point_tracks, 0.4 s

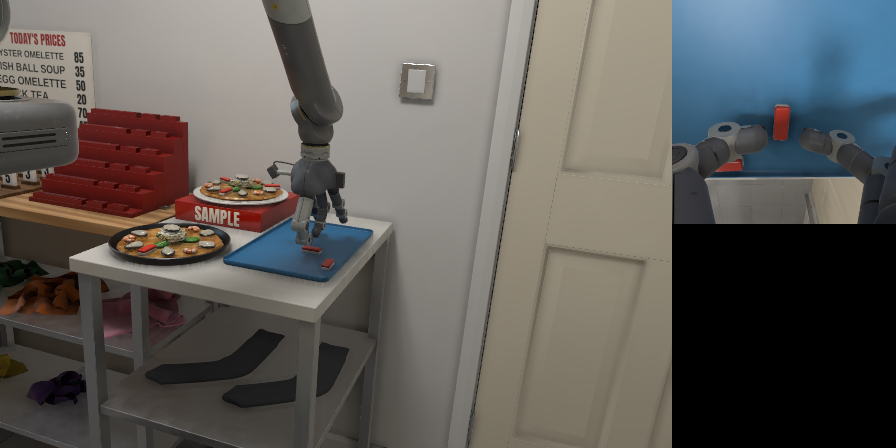R -52 31 1128, -5 94 33, 32 -29 90, 29, tips 0 -27 158, 30 121 160, 0 25 160, -30 125 157. Base. Camera 379, 6 -96 -27
0: (313.1, 183.2, 1.088)
1: (306.8, 241.0, 1.106)
2: (315.0, 233.8, 1.149)
3: (0.000, -0.027, 0.158)
4: (0.030, 0.121, 0.160)
5: (0.000, 0.025, 0.160)
6: (-0.030, 0.125, 0.157)
base: (0.000, 0.000, 0.000)

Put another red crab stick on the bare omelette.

0: (312.6, 187.8, 1.091)
1: (307.5, 244.9, 1.112)
2: (314.5, 238.9, 1.148)
3: (0.000, -0.022, 0.158)
4: (0.030, 0.125, 0.157)
5: (0.000, 0.020, 0.160)
6: (-0.030, 0.125, 0.158)
base: (0.000, 0.000, -0.001)
